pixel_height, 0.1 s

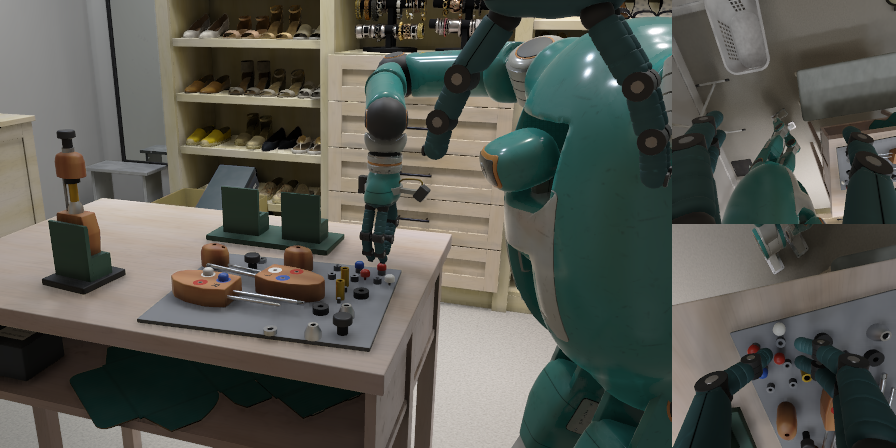R 83 390 1055, -1 100 0, -44 0 -90, 23, tips 0 -21 145, 12 19 147, -12 19 147. L 139 83 426, 1 100 0, -85 1 52, 126, tips 0 75 145, 12 -74 147, -12 -74 147. Base. Camera 466, 0 31 95, 100 0 0

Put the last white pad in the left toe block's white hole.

R388253067500484499501t500500500i500500500m500500500 L537148382
